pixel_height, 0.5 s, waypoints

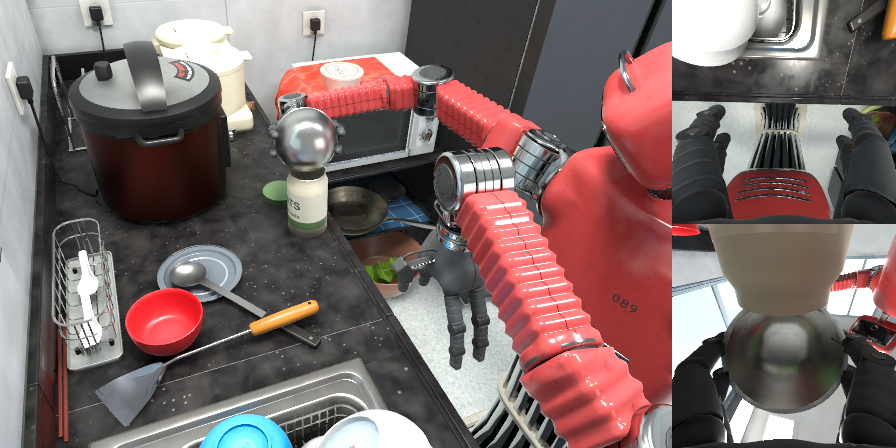R -33 514 889, 16 -21 -96, 99 0 17, 110, tips 18 -66 147, 18 60 147, -18 66 147, -18 -62 147. L 174 564 498, 0 100 0, -38 0 92, 126, tips 18 74 147, 18 -74 147, -18 -74 147, -18 74 147. Camera 721, 3 63 78, 100 -5 0

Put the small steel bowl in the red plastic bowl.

R306141208497500499485t499518503i502467502m501482504r502525503 L438315157
